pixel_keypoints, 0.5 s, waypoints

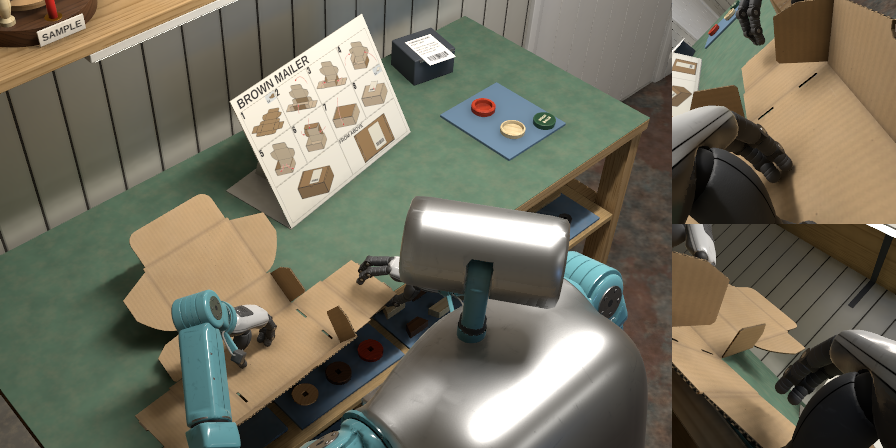R 78 128 1873, -61 39 69, -71 -65 -27, 58, tips 15 10 125, 21 83 125, 4 83 125. L -153 235 1777, 0 72 69, -59 56 -58, 49, tips 15 -17 123, 21 -81 125, 4 -81 124. Base. Camera 2197, -1 -72 -69

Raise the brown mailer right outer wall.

R563511474541577471510553469t500500500i500500500m500500500 L414635507403719504429682506t500505501i500500501m500498501 B500500500
